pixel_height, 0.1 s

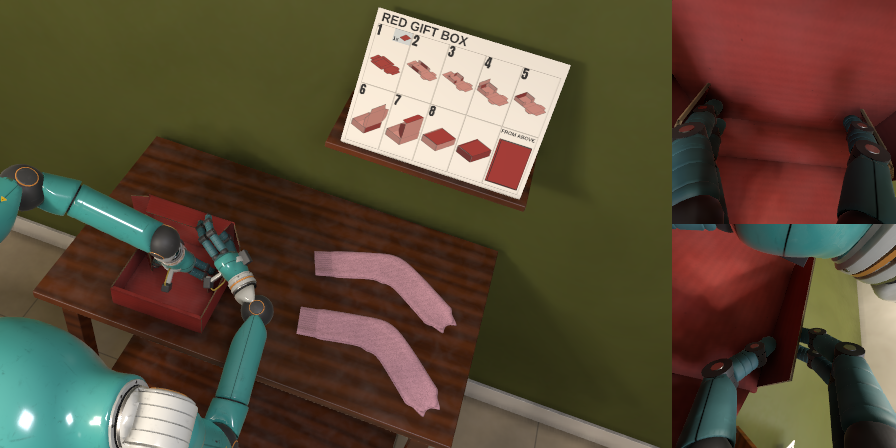R -128 1266 1092, -54 -27 80, -45 -71 -54, 15, tips 0 -17 146, 12 15 146, -12 15 147. L -187 1436 1079, 12 92 38, -97 3 23, 126, tips 0 76 145, 12 -74 147, -12 -74 147. Base. Camera 1455, 10 74 66, 99 -13 0

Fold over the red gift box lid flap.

R208223186506505494485t500507498i500491498m500500500 L183274008500500502491t500493503i500514504m500501500 B500500500
